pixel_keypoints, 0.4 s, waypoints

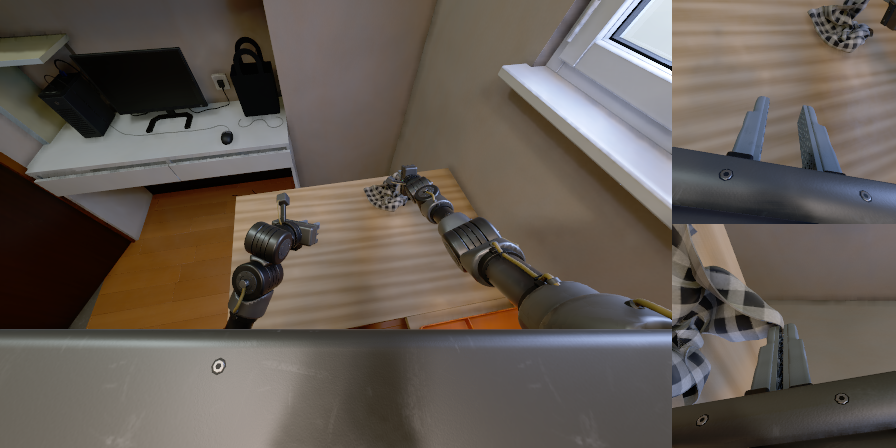R 275 -214 952, -5 -47 88, -8 -88 -48, 2. L -74 3 657, 30 -17 94, 95 17 -27, 28. Base. Head 0 58. Camera 828, 0 -53 -85

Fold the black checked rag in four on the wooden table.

R574434490563427495564415488 L453510486 B500500500
